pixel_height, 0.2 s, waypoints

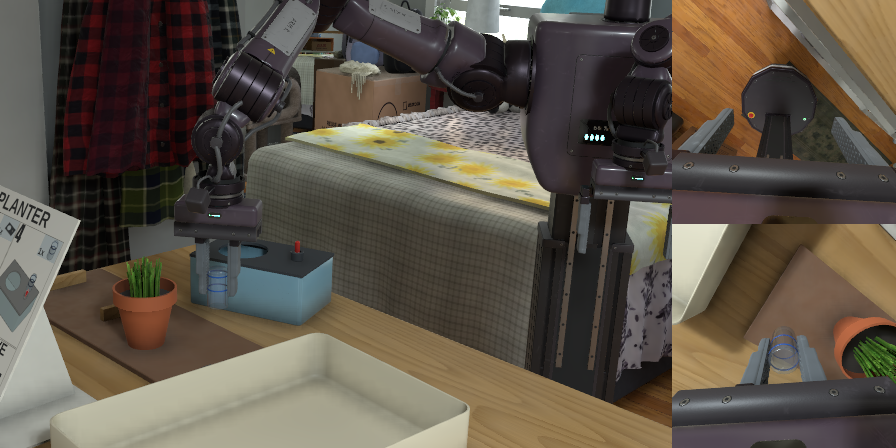R -144 489 1267, -1 100 0, -99 -1 11, 28. L 428 436 1337, 0 100 0, -99 0 11, 110. Base. Camera 608, 1 30 95, 100 -4 0

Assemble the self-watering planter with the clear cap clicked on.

R234264135501500500472 L624245172500500500500 B500500500
